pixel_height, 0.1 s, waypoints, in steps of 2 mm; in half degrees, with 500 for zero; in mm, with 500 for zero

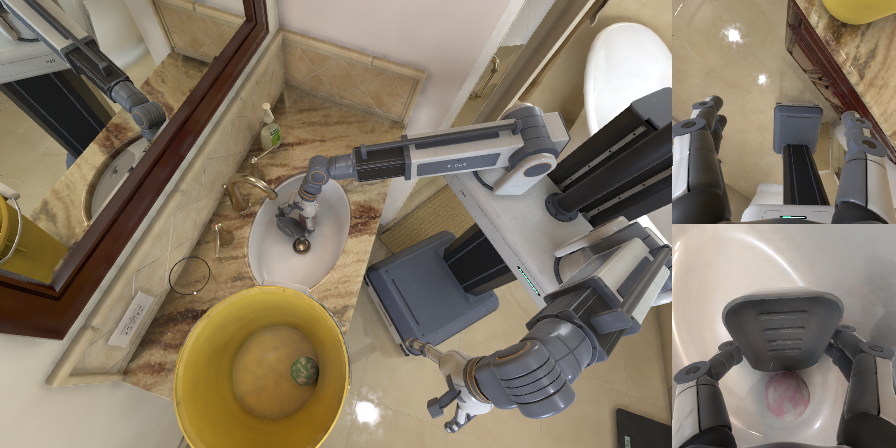R -60 933 414, -31 90 -31, -74 -3 67, 76, tips 0 -47 145, 12 44 146, -12 47 147. L 235 627 -24, -12 99 -6, -46 0 89, 126, tips 0 75 145, 12 -74 147, -12 -74 147. Camera 1736, 8 90 42, 100 -9 0

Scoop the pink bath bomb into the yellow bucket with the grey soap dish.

R301220402502498499484t500526498i500476497m500475497 L432381554
